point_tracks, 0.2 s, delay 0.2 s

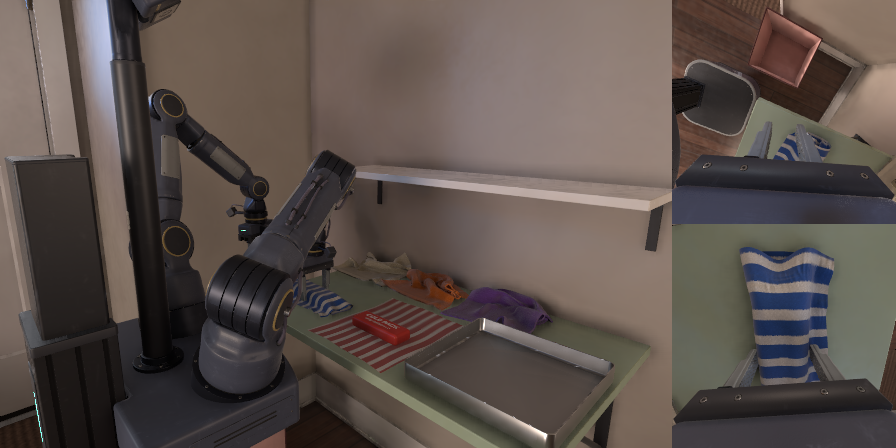R -63 202 1250, 1 98 22, -76 15 -63, 72. L -235 111 1281, 1 98 22, 49 -20 85, 33. Base. Camera 489, -1 -98 -22
0: (312.7, 252.4, 1.224)
1: (325.8, 287.7, 1.279)
2: (300.9, 295.7, 1.221)
10: (255.2, 221.0, 1.255)
11: (262.7, 257.6, 1.304)
12: (251.4, 262.4, 1.258)
base: (0.000, 0.000, 0.000)

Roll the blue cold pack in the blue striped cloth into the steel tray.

0: (312.6, 252.4, 1.224)
1: (325.2, 287.9, 1.278)
2: (301.3, 295.5, 1.222)
